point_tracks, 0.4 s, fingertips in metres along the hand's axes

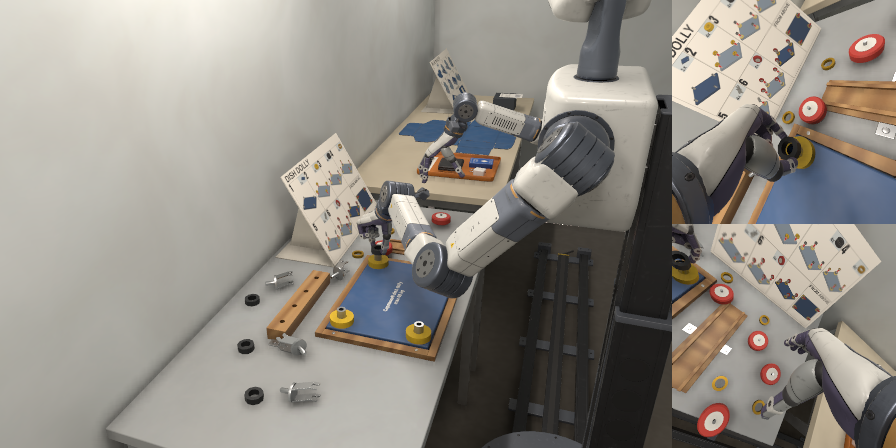R 327 -146 1770, 27 90 34, -89 10 44, 96, tips 15 -12 123, 21 106 124, 4 106 125, -13 107 122, -28 104 102. L 117 62 1614, 3 90 44, 52 36 -77, 20, tips 15 -21 124, 15 -68 125, 6 -45 62, -10 -43 56, -22 -42 51. Base. Camera 847, -4 -90 -44
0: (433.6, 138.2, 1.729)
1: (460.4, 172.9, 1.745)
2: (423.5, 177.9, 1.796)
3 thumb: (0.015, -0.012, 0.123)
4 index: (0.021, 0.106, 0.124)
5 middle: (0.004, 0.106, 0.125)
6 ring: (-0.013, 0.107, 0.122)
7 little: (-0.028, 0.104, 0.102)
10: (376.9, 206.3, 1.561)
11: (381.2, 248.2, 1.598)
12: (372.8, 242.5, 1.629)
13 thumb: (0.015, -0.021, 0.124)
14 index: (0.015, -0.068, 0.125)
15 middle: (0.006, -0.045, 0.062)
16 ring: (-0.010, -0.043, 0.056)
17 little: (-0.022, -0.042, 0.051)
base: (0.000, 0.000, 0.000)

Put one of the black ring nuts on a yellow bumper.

0: (433.6, 138.2, 1.729)
1: (460.3, 172.9, 1.745)
2: (423.5, 177.9, 1.796)
10: (377.0, 208.7, 1.565)
11: (379.6, 249.4, 1.608)
12: (374.4, 245.8, 1.627)
13 thumb: (0.017, -0.040, 0.119)
14 index: (0.018, -0.050, 0.120)
15 middle: (0.006, -0.044, 0.063)
16 ring: (-0.010, -0.044, 0.056)
